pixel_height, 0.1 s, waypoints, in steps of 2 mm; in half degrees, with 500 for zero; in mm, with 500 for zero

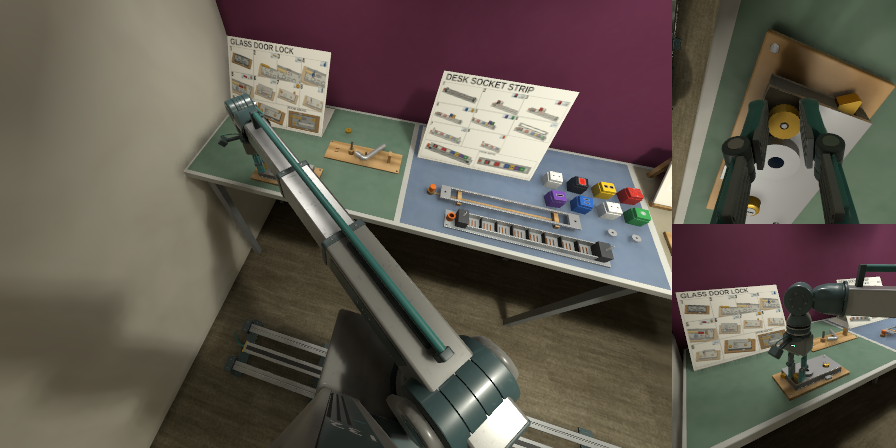R -272 702 655, 0 100 0, -14 0 99, 22. Camera 1642, 0 86 50, 100 0 0

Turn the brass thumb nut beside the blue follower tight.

R260163470500569500478
